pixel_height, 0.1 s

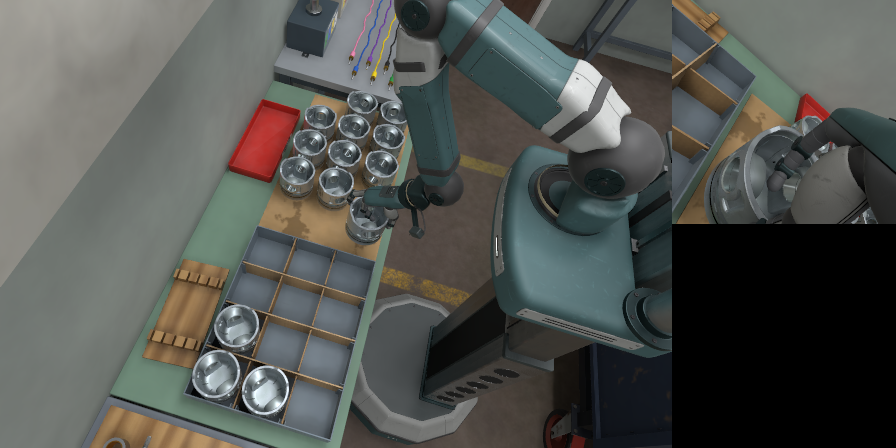R 202 876 532, 6 100 5, -89 3 46, 59, tips 16 9 125, 20 50 120, 4 116 123. Base. Camera 1069, 11 86 50, 99 -12 0

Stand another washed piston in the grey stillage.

R367239194500475501485t498524497i500499500m501477503 B500500500
